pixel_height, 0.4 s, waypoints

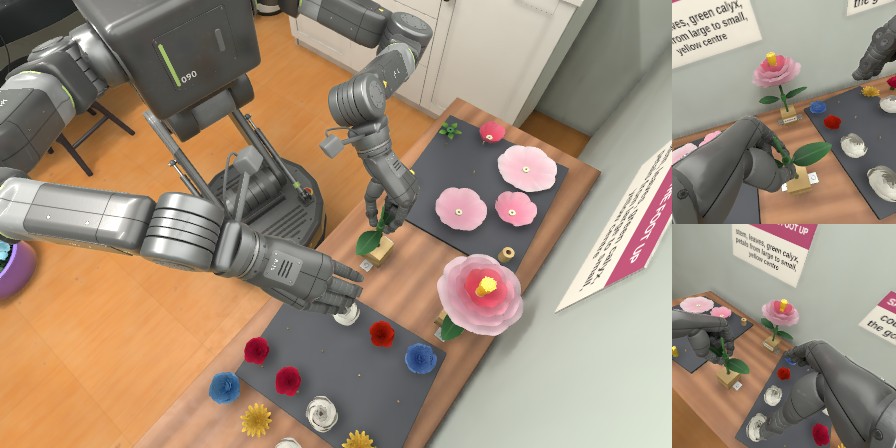R -47 523 198, 15 94 31, 90 0 -43, 96, tips 15 -12 123, 21 106 124, 4 106 125, -13 107 122, -28 104 102. L 56 609 310, -20 93 -31, -84 0 54, 4, tips 16 -33 124, 16 -60 125, 6 -44 67, -10 -42 59, -21 -41 54. Base. Camera 747, -4 89 46, 100 5 0

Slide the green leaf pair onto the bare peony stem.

R320265224500500500500 L380226127500500500496t500497500i500504499m500500502r500500501l500500500 B500500500
